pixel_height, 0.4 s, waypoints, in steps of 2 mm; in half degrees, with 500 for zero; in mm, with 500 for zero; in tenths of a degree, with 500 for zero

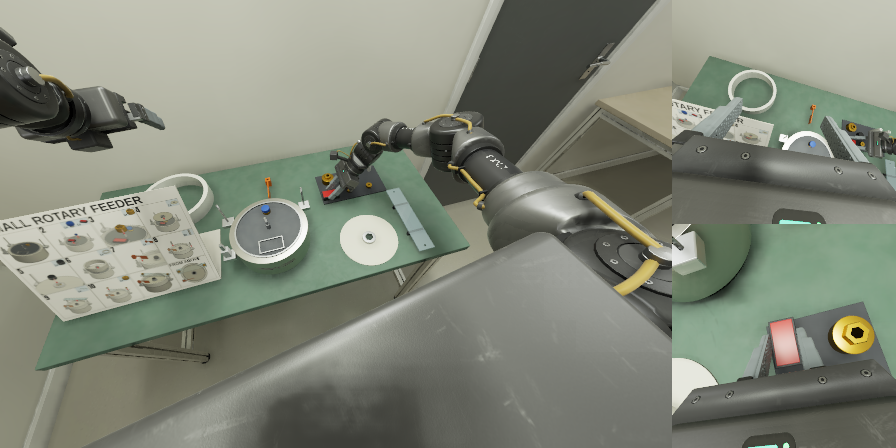R -20 639 573, -60 79 -15, -24 0 97, 35. L -386 240 364, -26 67 69, 94 0 35, 110. Base. Camera 1473, 0 83 56, 100 0 0

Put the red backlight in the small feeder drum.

R330187430500500500465 L120129617
